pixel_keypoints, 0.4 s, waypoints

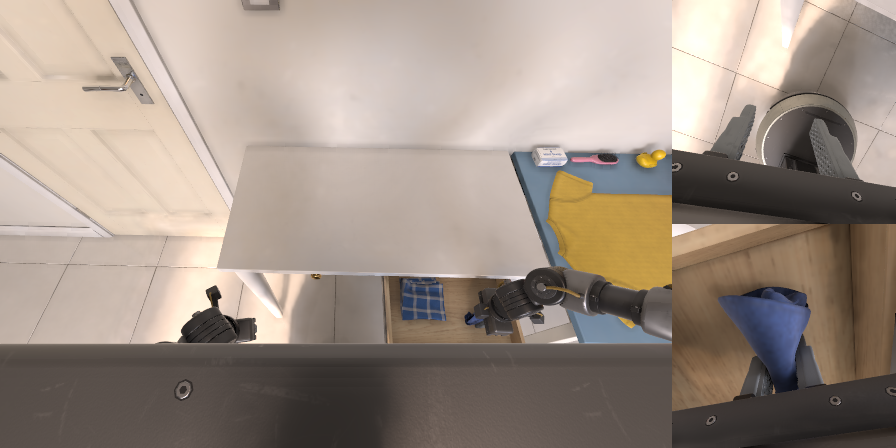R 407 273 837, 0 50 87, -4 86 -50, 21. L -239 264 727, -5 31 95, 99 -10 9, 59. Base. Head 0 60. Camera 1546, 0 -50 -87

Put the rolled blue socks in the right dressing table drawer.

R660627506638633503641651508 L388660500 B500500500
